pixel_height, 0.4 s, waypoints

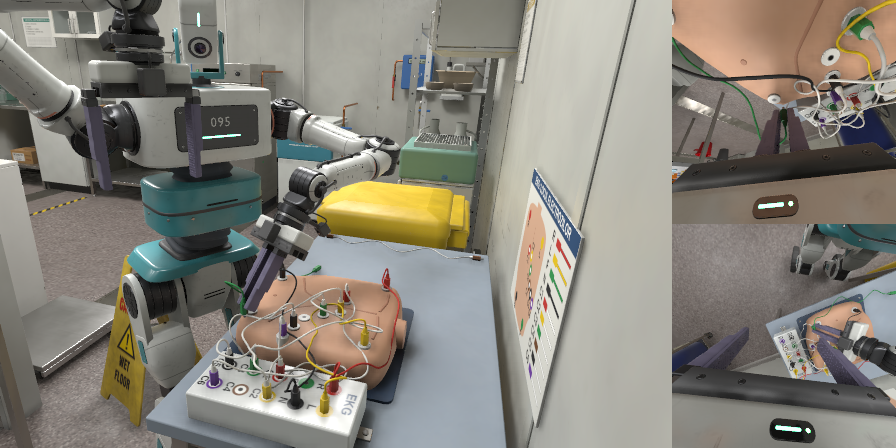R -282 165 662, 0 100 0, 74 0 68, 128. L -155 429 733, -41 82 -39, 69 0 -73, 14. Base. Camera 538, 1 34 94, 100 -3 0

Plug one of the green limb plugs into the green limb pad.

R152174373 L254288122500500500487 B500500500
